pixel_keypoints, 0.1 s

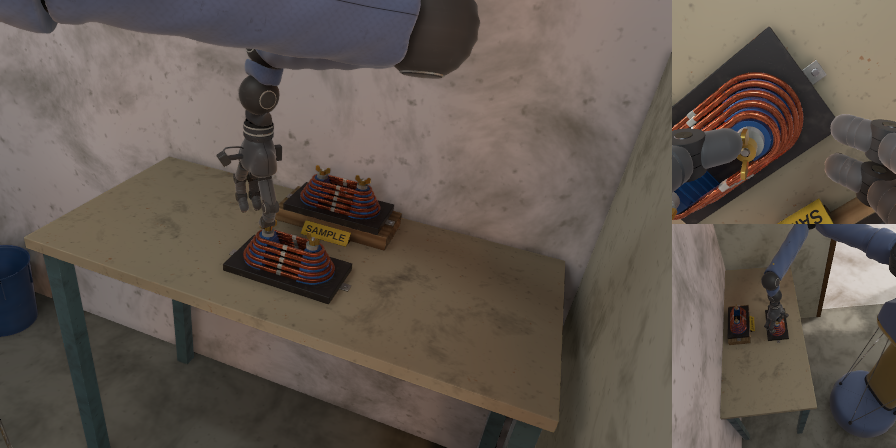R -169 -22 1160, -9 85 51, -46 -49 74, 59, tips 0 -40 167, 15 42 172, -15 41 172. Base. Camera 702, 9 -86 -51

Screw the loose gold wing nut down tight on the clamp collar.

R415405507422495503407464510t500492509i500505505m500506506 B500500500
